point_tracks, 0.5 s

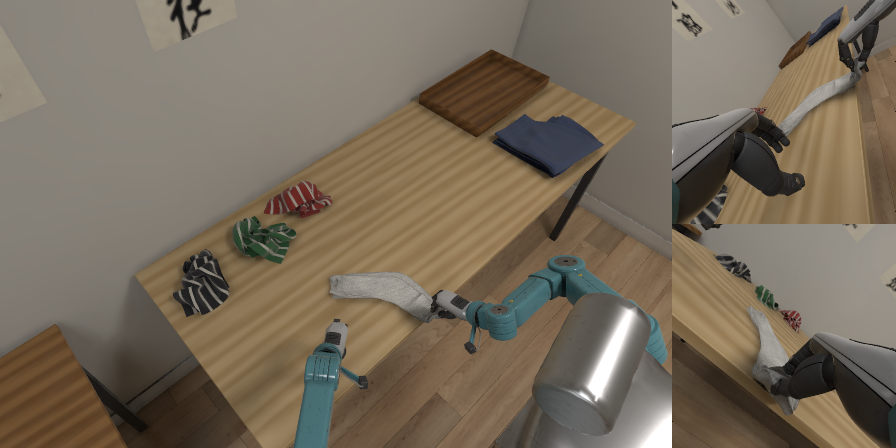R 283 247 1306, -19 42 89, -64 -74 21, 0, tips 14 39 126, 18 54 126, 3 50 126. L 8 309 1166, 4 49 87, -12 87 -48, 46, tips 15 -17 124, 21 -77 125, 4 -77 125. Base. Camera 1223, -2 -63 -78
0: (453.5, 299.3, 1.199)
1: (438.0, 313.6, 1.303)
2: (433.2, 308.0, 1.308)
3: (0.014, 0.039, 0.126)
4: (0.018, 0.054, 0.126)
5: (0.003, 0.050, 0.126)
10: (336.4, 332.5, 1.061)
11: (336.8, 359.1, 1.150)
12: (339.9, 333.0, 1.182)
13: (0.015, -0.017, 0.124)
14: (0.021, -0.077, 0.125)
15: (0.004, -0.077, 0.125)
base: (0.000, 0.000, 0.000)

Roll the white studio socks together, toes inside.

0: (439.2, 285.9, 1.218)
1: (436.1, 310.9, 1.305)
2: (430.7, 306.3, 1.315)
3: (0.018, 0.065, 0.116)
4: (0.020, 0.037, 0.119)
5: (0.005, 0.042, 0.122)
10: (336.4, 332.6, 1.061)
11: (336.8, 359.1, 1.150)
12: (339.8, 333.0, 1.182)
13: (0.015, -0.016, 0.124)
14: (0.021, -0.078, 0.125)
15: (0.004, -0.078, 0.125)
